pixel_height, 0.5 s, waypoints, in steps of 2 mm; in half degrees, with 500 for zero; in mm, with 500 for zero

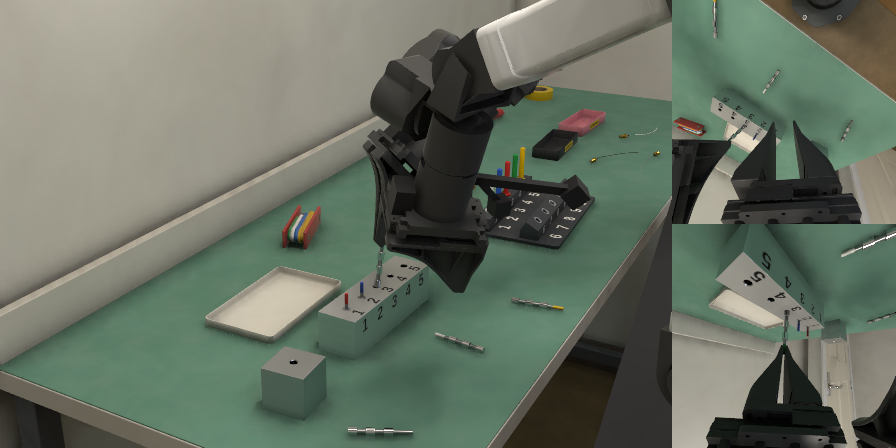R 52 441 1014, -72 66 -21, 28 0 -96, 3. L 124 434 894, -18 95 26, 8 28 -96, 24. Camera 1354, 0 39 92, 100 1 0

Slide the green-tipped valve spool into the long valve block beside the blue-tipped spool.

R376243453504500486497 L457274460
